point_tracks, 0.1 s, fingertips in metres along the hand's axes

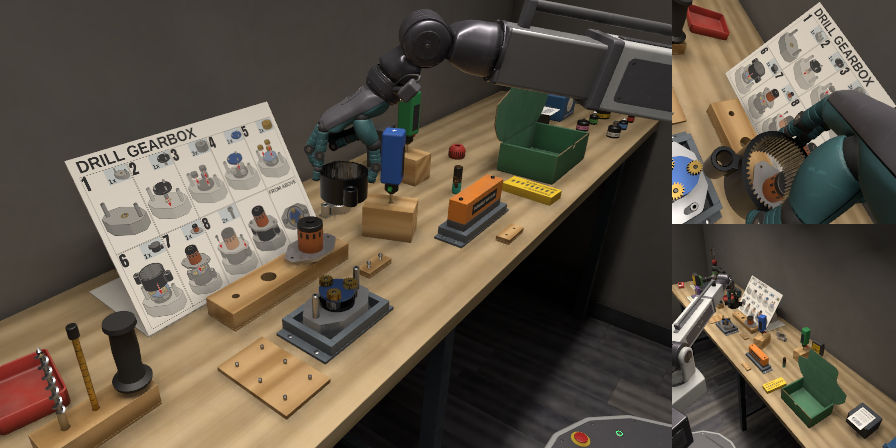R 11 -81 854, 0 89 46, -99 -6 13, 69, tips 16 4 123, 24 88 123, 5 87 123, -8 29 64, -17 31 56. Base. Camera 575, -1 -88 -48
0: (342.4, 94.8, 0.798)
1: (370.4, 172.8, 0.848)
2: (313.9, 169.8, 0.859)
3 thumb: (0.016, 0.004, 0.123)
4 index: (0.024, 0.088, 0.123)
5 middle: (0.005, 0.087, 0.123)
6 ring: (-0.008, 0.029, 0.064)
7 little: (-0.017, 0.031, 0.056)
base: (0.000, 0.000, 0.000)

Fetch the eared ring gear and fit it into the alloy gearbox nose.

0: (340.6, 109.2, 0.795)
1: (363.2, 187.9, 0.840)
2: (317.6, 182.2, 0.860)
3 thumb: (0.017, 0.040, 0.116)
4 index: (0.023, 0.073, 0.124)
5 middle: (0.006, 0.072, 0.121)
6 ring: (-0.008, 0.029, 0.062)
7 little: (-0.016, 0.031, 0.057)
